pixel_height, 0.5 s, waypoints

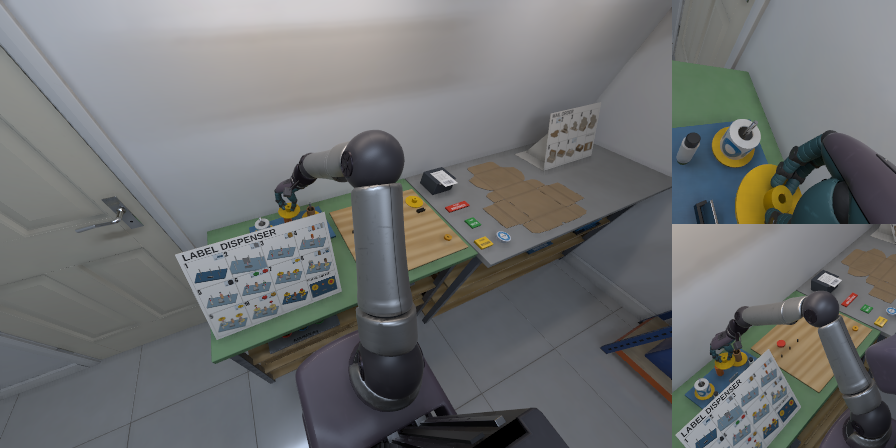R -181 599 621, 0 100 0, -90 0 44, 18, tips 15 30 124, 24 63 125, 6 64 125, -10 43 56, -22 41 51. Base. Camera 762, 0 75 67, 100 0 0

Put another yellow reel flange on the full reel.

R257209159500480500485t501511497i499495499m500494498r500500500l501499501
